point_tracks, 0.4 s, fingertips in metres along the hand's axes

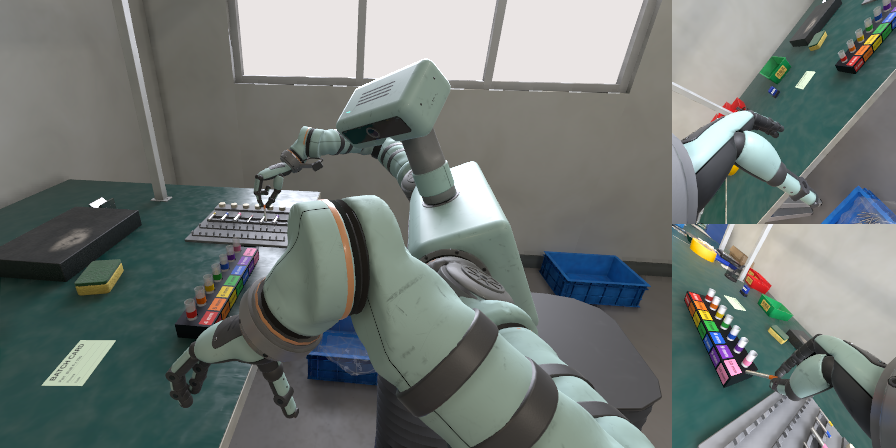R -183 -52 934, -21 96 18, -89 -11 -45, 0, tips 13 32 104, 14 47 104, 5 37 57. L -91 165 344, -1 90 44, 98 10 -17, 81, tips 13 10 103, 18 -89 104, 3 -90 105. Base. Camera 494, 1 -90 -44
0: (272.1, 156.4, 0.912)
1: (267.5, 203.4, 0.938)
2: (259.9, 202.3, 0.929)
3 thumb: (0.013, 0.032, 0.104)
4 index: (0.014, 0.047, 0.104)
5 middle: (0.005, 0.037, 0.057)
10: (222.6, 294.1, 0.291)
11: (289.3, 407.0, 0.335)
12: (189.7, 388.1, 0.352)
13 thumb: (0.013, 0.010, 0.103)
14 index: (0.018, -0.089, 0.104)
15 middle: (0.003, -0.090, 0.105)
base: (0.000, 0.000, 0.000)

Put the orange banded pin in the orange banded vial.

0: (258.6, 167.5, 0.778)
1: (244.1, 214.4, 0.830)
2: (236.5, 214.2, 0.815)
3 thumb: (0.013, 0.034, 0.103)
4 index: (0.013, 0.045, 0.104)
5 middle: (0.005, 0.037, 0.058)
10: (222.4, 295.1, 0.290)
11: (289.3, 407.9, 0.335)
12: (189.5, 388.8, 0.352)
